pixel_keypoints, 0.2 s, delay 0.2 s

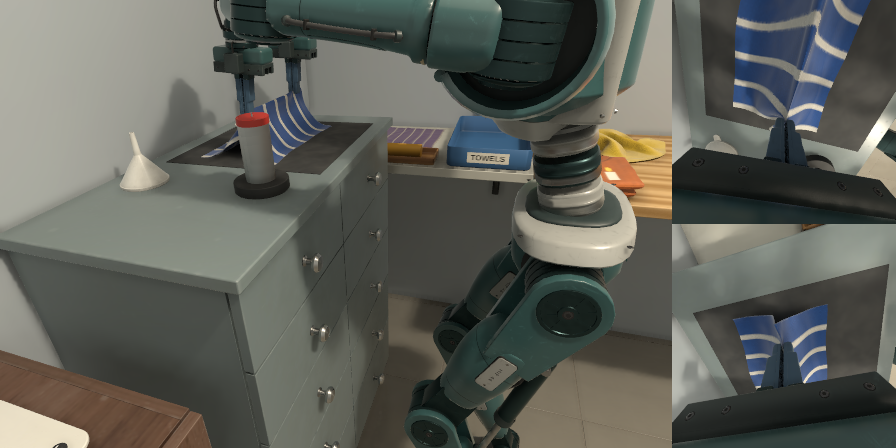R -106 -343 1090, 0 88 47, 94 16 -30, 2. L -187 -242 906, -2 88 48, 94 19 -30, 2. Base. Camera 1251, -6 -88 -47

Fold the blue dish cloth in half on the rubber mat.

R446176474439254481450257480 L398181466403279472391274473 B500500500
